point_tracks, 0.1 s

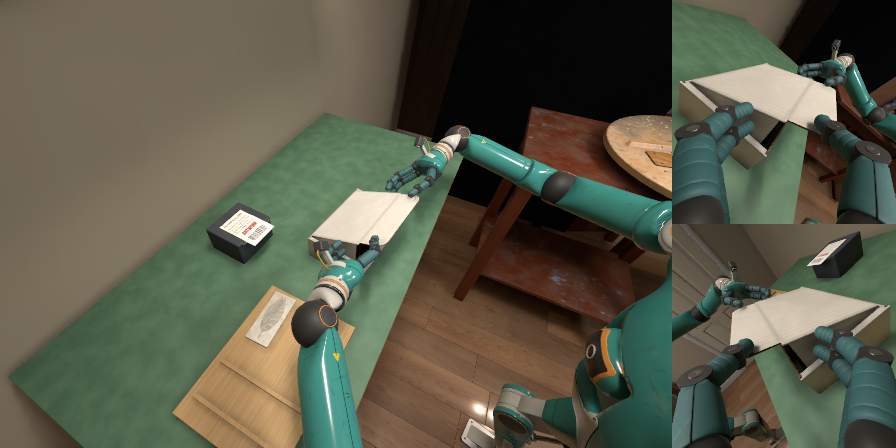R 172 -87 788, -72 65 -25, -46 -18 87, 67, tips 0 -43 146, 12 41 146, -12 41 146. L 43 46 656, 32 -46 83, 85 -25 -47, 67, tips 0 43 146, 12 -41 146, -12 -41 147. Base. Camera 641, 2 -69 -73
0: (430.6, 162.3, 0.818)
1: (412.4, 191.3, 0.750)
2: (390.6, 188.4, 0.826)
3: (0.000, -0.043, 0.146)
4: (0.012, 0.041, 0.146)
5: (-0.012, 0.041, 0.146)
10: (337.6, 277.9, 0.557)
11: (373.2, 239.9, 0.636)
12: (337.8, 248.4, 0.677)
13: (0.000, 0.043, 0.146)
14: (0.012, -0.041, 0.146)
15: (-0.012, -0.041, 0.147)
base: (0.000, 0.000, 0.000)

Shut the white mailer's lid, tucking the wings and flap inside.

0: (429.1, 166.0, 0.812)
1: (410.1, 196.1, 0.746)
2: (388.4, 191.9, 0.822)
4: (0.012, 0.042, 0.146)
5: (-0.012, 0.041, 0.147)
10: (342.2, 274.4, 0.567)
11: (376.5, 237.7, 0.647)
12: (340.9, 246.0, 0.687)
13: (0.000, 0.043, 0.145)
14: (0.012, -0.042, 0.147)
15: (-0.012, -0.042, 0.147)
